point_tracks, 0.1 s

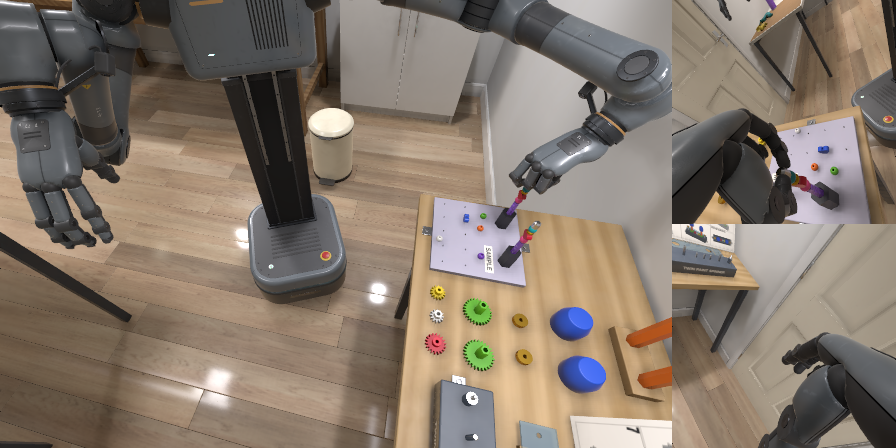R -348 -29 474, 2 58 81, 21 79 -57, 96, tips 17 -13 122, 29 106 123, 6 107 125, -18 107 121. L 396 -77 649, 2 59 81, 95 -27 18, 1, tips 17 -33 107, 25 -56 109, 6 -45 63, -14 -42 56. Base. Camera 639, -2 -58 -81
0: (40.8, 139.7, 0.376)
1: (110.6, 176.0, 0.507)
2: (94.3, 234.9, 0.440)
3: (0.017, -0.013, 0.122)
4: (0.029, 0.106, 0.123)
5: (0.006, 0.107, 0.125)
6: (-0.018, 0.107, 0.121)
10: (560.3, 138.3, 0.552)
11: (531.9, 184.2, 0.651)
12: (523.4, 186.7, 0.647)
13: (0.017, -0.033, 0.107)
14: (0.025, -0.056, 0.109)
15: (0.006, -0.045, 0.063)
16: (-0.014, -0.042, 0.056)
base: (0.000, 0.000, 0.000)

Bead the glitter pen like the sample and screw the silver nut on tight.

0: (40.4, 139.9, 0.376)
1: (110.4, 176.2, 0.507)
2: (94.0, 235.1, 0.440)
10: (560.4, 138.7, 0.551)
11: (532.7, 185.3, 0.649)
12: (522.7, 185.2, 0.649)
13: (0.018, -0.038, 0.105)
14: (0.025, -0.050, 0.107)
16: (-0.013, -0.042, 0.056)
